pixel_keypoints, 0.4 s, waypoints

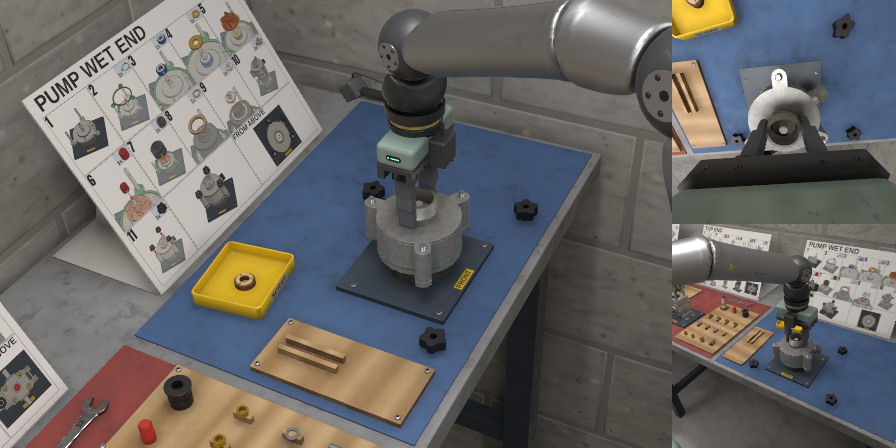R 101 -23 1207, 8 78 62, 50 -57 65, 45. Camera 1714, -8 -78 -62

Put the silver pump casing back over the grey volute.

R578350500565498496594446504
